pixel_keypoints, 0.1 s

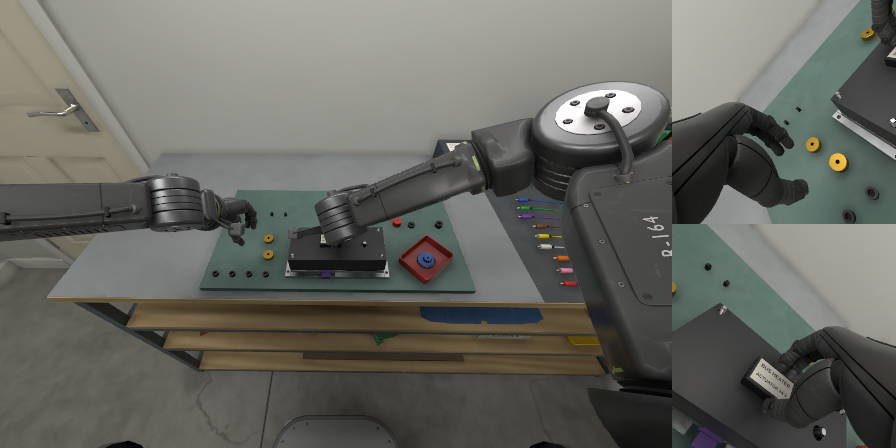R -3 35 589, 0 66 75, 1 -75 66, 24, tips 13 21 104, 20 58 105, 5 58 105, -9 34 48, -18 34 43. L -196 19 558, 0 66 75, -19 74 -65, 34, tips 13 -16 104, 20 -62 106, 5 -63 105, -9 -34 56, -18 -33 50. Base. Head 0 49. Camera 559, 0 -66 -75

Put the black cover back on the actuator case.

R497468507497531514498515498t503527489i498486496m500487494r500500500l500500500 L392449499405524504413500496t500500500i500500500m500501500r500500500l500500500 B500500500 E500500
